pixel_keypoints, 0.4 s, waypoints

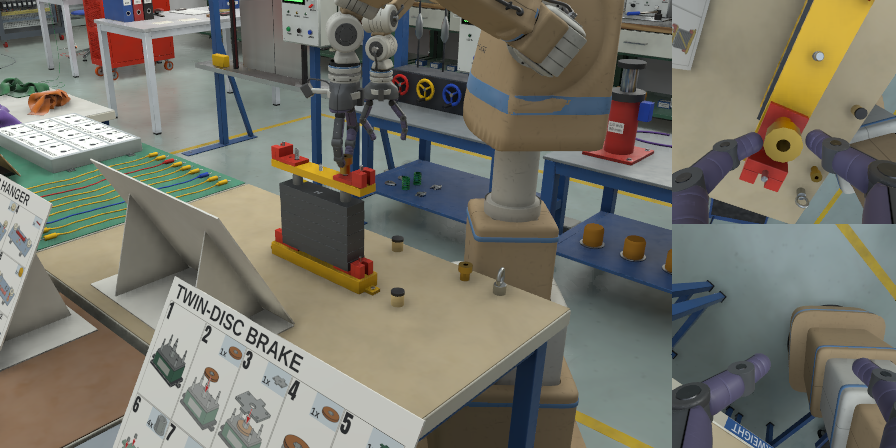R 120 -242 1942, 1 92 40, 100 1 -5, 64, tips 0 -19 146, 0 62 147. L 18 -132 1386, 1 91 41, 31 -39 87, 33, tips 0 25 146, 0 -24 146. Base. Camera 1510, -1 -91 -40

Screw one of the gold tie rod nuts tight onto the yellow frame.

R544301500t500500499i500500500 L508306500499392499517404501t500500500i500499500 B500500500
